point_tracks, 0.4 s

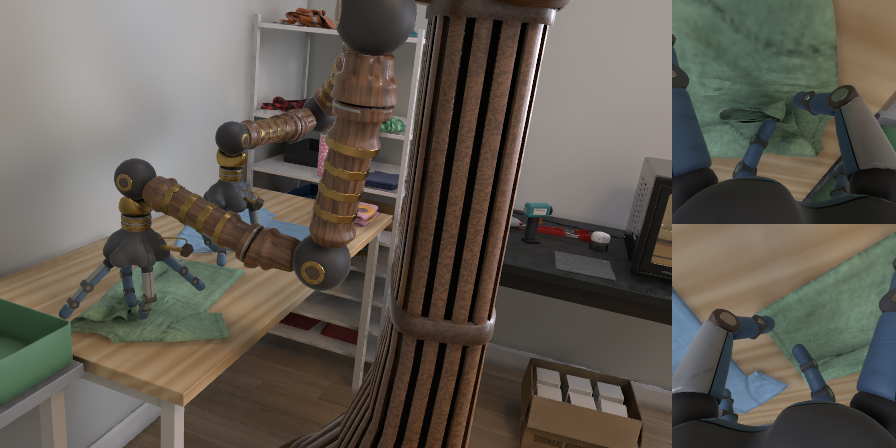R -279 58 1513, -9 95 31, -99 -7 -8, 42, tips 0 -31 179, 146 0 158, 0 31 179, -145 0 158. L -428 176 1261, -9 94 31, 61 30 -73, 42, tips 0 31 179, 146 0 158, 0 -31 179, -146 0 158. Base. Camera 1427, 9 -94 -32
0: (229.0, 200.8, 1.475)
1: (239.4, 246.1, 1.515)
2: (215.1, 244.4, 1.510)
3: (0.000, -0.031, 0.179)
4: (0.146, 0.000, 0.158)
5: (0.000, 0.031, 0.179)
6: (-0.145, 0.000, 0.158)
10: (135.8, 252.8, 1.224)
11: (141.8, 310.4, 1.239)
12: (131.4, 298.8, 1.284)
13: (0.000, 0.031, 0.179)
14: (0.146, 0.000, 0.158)
15: (0.000, -0.031, 0.179)
16: (-0.146, 0.000, 0.158)
base: (0.000, 0.000, 0.000)

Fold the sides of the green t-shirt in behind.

0: (228.9, 200.9, 1.475)
1: (239.3, 246.1, 1.515)
2: (215.0, 244.5, 1.510)
4: (0.145, 0.000, 0.158)
6: (-0.146, 0.000, 0.158)
10: (144.8, 253.6, 1.221)
11: (150.8, 311.3, 1.236)
12: (140.1, 299.6, 1.282)
16: (-0.145, 0.000, 0.158)
